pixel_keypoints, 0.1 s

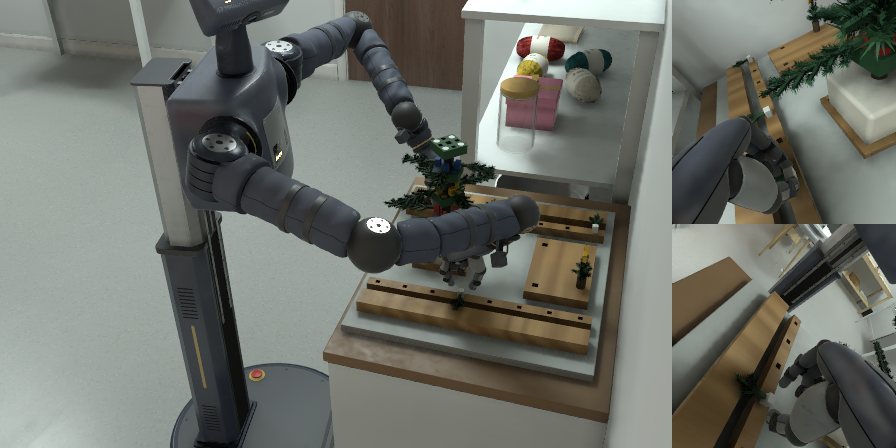R 258 120 1621, 10 74 67, -94 -15 31, 16, tips 15 25 124, 15 69 125, 6 43 74, -10 40 66, -21 39 59. L 253 -52 1910, -5 94 33, -94 -15 31, 2, tips 15 -34 124, 16 -58 126, 6 -44 72, -10 -40 64, -21 -39 58. Base. Camera 1100, -5 -83 -56

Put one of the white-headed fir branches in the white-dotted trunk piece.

R624522500633588499613583500t500500500i500500500m500500500r500501499l500500499 L607389497601461496606462497t501488497i501512496m500500497r500500497l501499497 B500500500
